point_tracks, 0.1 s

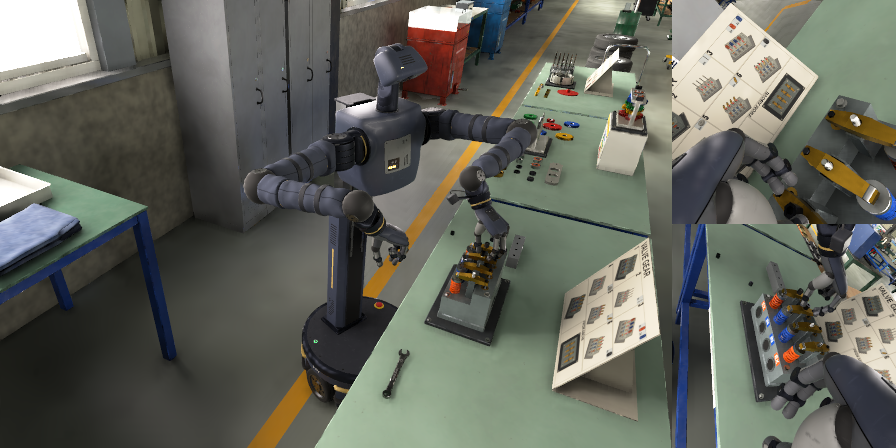R 133 96 1252, -3 85 53, 90 -20 37, 24, tips 15 27 124, 23 66 126, 7 66 126, -10 40 66, -21 39 59. L 439 84 1399, -2 85 53, -62 -43 66, 27, tips 17 -24 125, 24 -66 126, 6 -67 125, -10 -40 66, -21 -39 59. Base. Camera 1823, 3 -85 -53
0: (390.0, 220.4, 1.189)
1: (378.7, 261.4, 1.244)
2: (393.1, 257.6, 1.260)
3: (0.015, 0.027, 0.124)
4: (0.023, 0.066, 0.126)
5: (0.007, 0.066, 0.126)
6: (-0.010, 0.040, 0.066)
7: (-0.021, 0.039, 0.059)
10: (493.1, 216.6, 1.336)
11: (478.5, 248.0, 1.415)
12: (491.7, 255.5, 1.383)
13: (0.017, -0.024, 0.125)
14: (0.024, -0.066, 0.126)
15: (0.006, -0.067, 0.125)
16: (-0.010, -0.040, 0.066)
17: (-0.021, -0.039, 0.059)
base: (0.000, 0.000, 0.000)

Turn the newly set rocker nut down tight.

0: (390.3, 220.5, 1.189)
1: (379.0, 261.5, 1.244)
2: (393.3, 257.6, 1.260)
3: (0.015, 0.028, 0.124)
5: (0.007, 0.066, 0.125)
10: (496.1, 216.4, 1.337)
11: (481.3, 247.8, 1.416)
12: (494.5, 255.2, 1.385)
13: (0.013, -0.024, 0.125)
14: (0.024, -0.067, 0.126)
15: (0.006, -0.067, 0.126)
16: (-0.010, -0.040, 0.065)
